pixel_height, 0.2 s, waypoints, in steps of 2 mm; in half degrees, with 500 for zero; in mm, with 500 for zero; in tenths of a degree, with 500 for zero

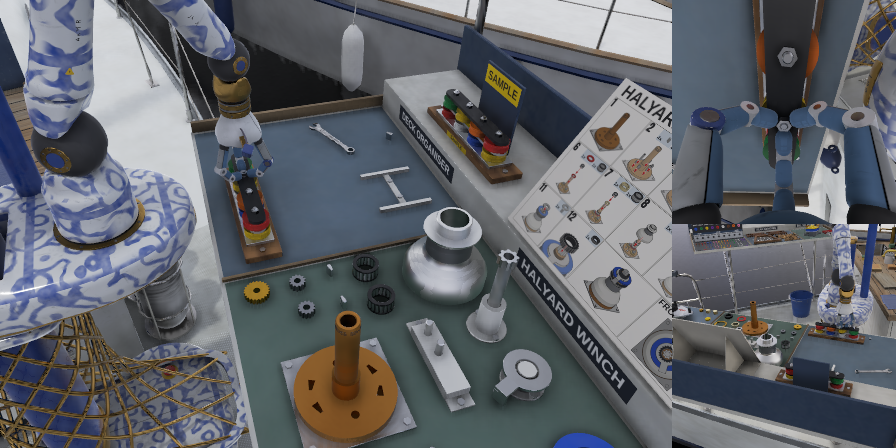R -186 643 885, 0 100 0, -98 0 18, 15, tips 0 -16 133, 14 8 133, -14 8 133. Base. Camera 1577, 1 66 75, 100 -1 0

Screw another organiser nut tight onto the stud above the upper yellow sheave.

R243174467500547500485t500504498i494496497m506497498 B500501500
